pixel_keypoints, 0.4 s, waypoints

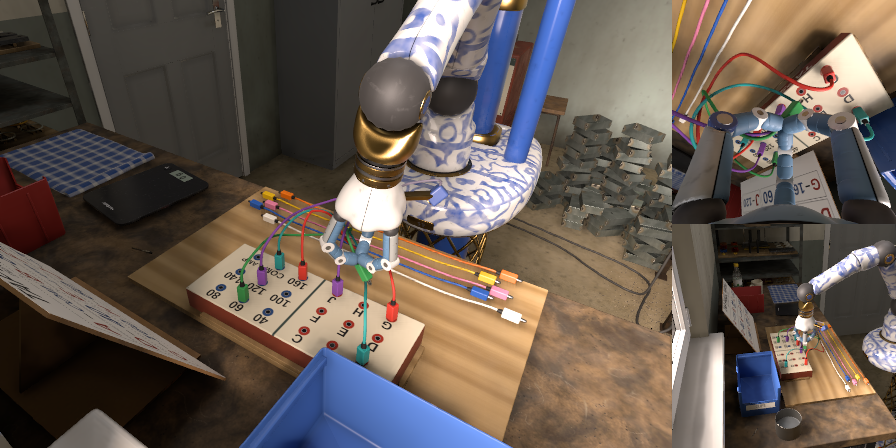R 33 53 618, -12 75 65, -30 60 -74, 1, tips 0 -9 133, 5 3 130, -8 6 133. Base. Camera 521, 3 -82 -58

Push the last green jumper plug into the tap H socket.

R539480516523565516520577522t500506496i496497497m509494493 B500500500
